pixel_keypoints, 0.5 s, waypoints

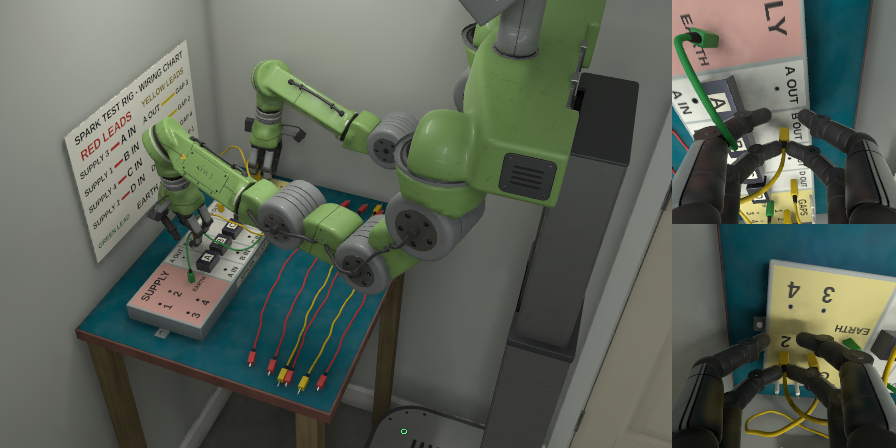R -173 -130 1733, -13 75 65, -22 62 -75, 24, tips 18 -20 147, 18 20 147, -18 9 142, -18 -9 142. L -315 21 1549, 3 70 71, -86 -35 38, 26, tips 18 21 146, 18 -21 147, -18 -8 142, -18 9 142. Base. Camera 1092, 2 -77 -64

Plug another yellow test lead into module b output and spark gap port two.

R431368507430423505426436508t500500500i500500500m500487494r500513494 L345462509348518507362527508t500500500i500500500m500513494r500486494 B500500500
